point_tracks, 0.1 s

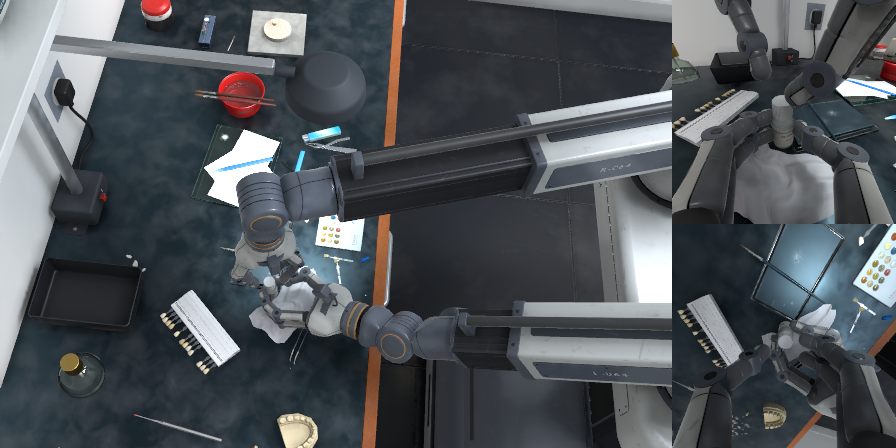R -113 85 1168, -5 47 88, 92 -32 23, 31, tips 0 -24 146, 12 24 147, -12 24 147. L -108 114 1223, -87 -27 42, 45 -76 46, 16, tips 0 16 144, 12 -17 146, -12 -17 146. Camera 1180, 6 -47 -88
0: (264.2, 242.7, 1.062)
1: (252.2, 279.8, 1.163)
2: (281.0, 269.6, 1.174)
3: (0.000, -0.024, 0.146)
4: (0.012, 0.024, 0.147)
5: (-0.012, 0.024, 0.147)
10: (332.8, 310.8, 1.173)
11: (277.7, 280.4, 1.231)
12: (267.4, 297.1, 1.214)
13: (0.000, 0.016, 0.144)
14: (0.012, -0.017, 0.146)
15: (-0.012, -0.017, 0.146)

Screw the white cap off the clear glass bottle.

0: (263.9, 246.4, 1.074)
1: (254.7, 281.9, 1.175)
2: (277.9, 273.6, 1.184)
3: (0.000, -0.018, 0.146)
4: (0.012, 0.019, 0.147)
5: (-0.012, 0.019, 0.147)
10: (332.7, 311.7, 1.174)
11: (275.4, 284.4, 1.228)
12: (269.3, 294.0, 1.218)
13: (0.000, -0.013, 0.127)
14: (0.012, 0.010, 0.134)
15: (-0.012, 0.008, 0.134)
